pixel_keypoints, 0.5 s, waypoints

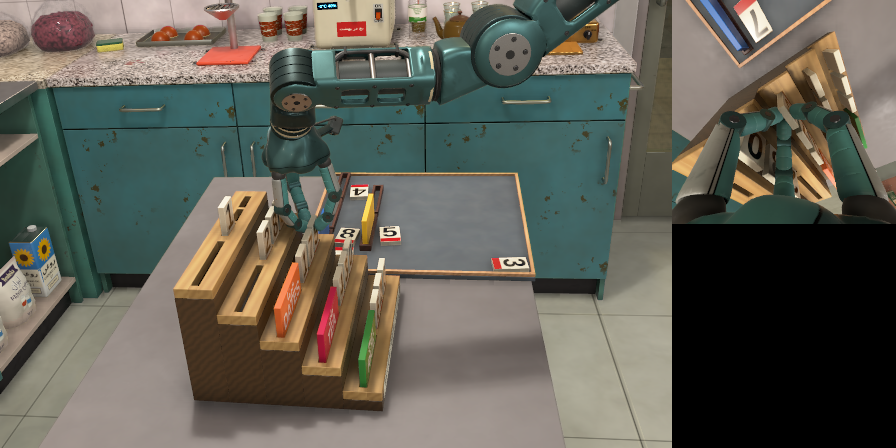R -42 -4 1107, 14 89 44, 34 37 -86, 7, tips 0 -10 150, 14 8 153, -8 5 150. Base. Camera 644, -6 -89 -46

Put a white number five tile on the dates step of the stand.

R458384501467490503475502497t500492502i501500500m493504501 B500500500
